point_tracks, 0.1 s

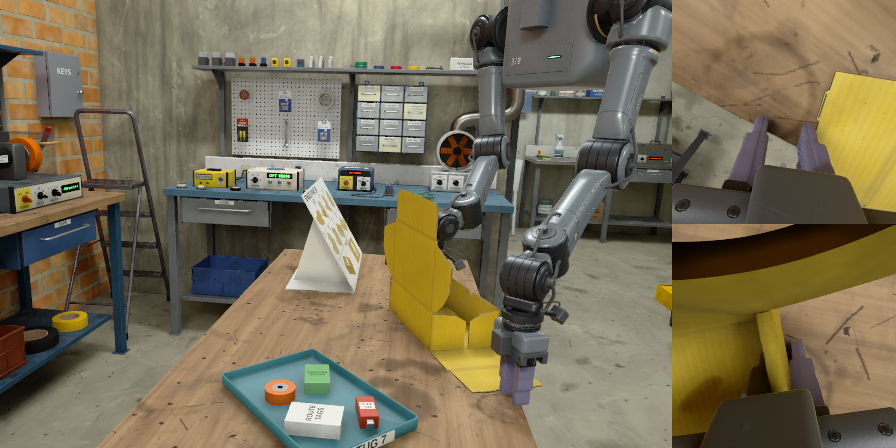R 180 189 1371, -38 91 15, -22 -25 94, 16. L 312 294 948, -2 98 20, -25 -20 95, 30. Base. Camera 482, 3 -98 -20
0: (425.5, 255.1, 1.353)
1: (408.6, 300.5, 1.355)
2: (403.7, 295.1, 1.388)
10: (519.8, 326.3, 0.923)
11: (505.5, 383.7, 0.972)
12: (521.6, 398.1, 0.924)
base: (0.000, 0.000, 0.000)

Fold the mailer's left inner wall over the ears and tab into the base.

0: (426.8, 257.9, 1.356)
1: (408.8, 302.7, 1.358)
2: (404.2, 297.7, 1.389)
10: (515.7, 322.8, 0.936)
11: (501.7, 379.7, 0.984)
12: (517.4, 393.6, 0.936)
